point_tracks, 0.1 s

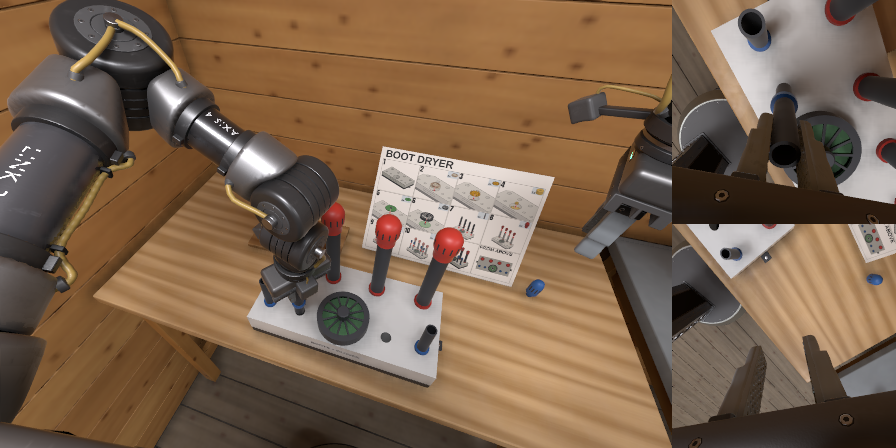R 318 16 361, 1 69 73, 65 -55 52, 34. L -74 135 578, -8 56 82, 83 -42 37, 21. Base. Camera 696, 0 -69 -73
0: (673.2, 151.7, 0.273)
1: (587.6, 248.7, 0.347)
2: (596.3, 223.5, 0.375)
10: (295.6, 263.9, 0.479)
11: (306.4, 285.9, 0.585)
12: (288.3, 296.2, 0.570)
base: (0.000, 0.000, 0.000)

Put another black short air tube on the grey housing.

0: (673.6, 151.7, 0.274)
1: (587.8, 248.6, 0.347)
2: (596.4, 223.5, 0.375)
10: (296.2, 265.8, 0.480)
11: (302.2, 289.8, 0.583)
12: (293.4, 294.9, 0.575)
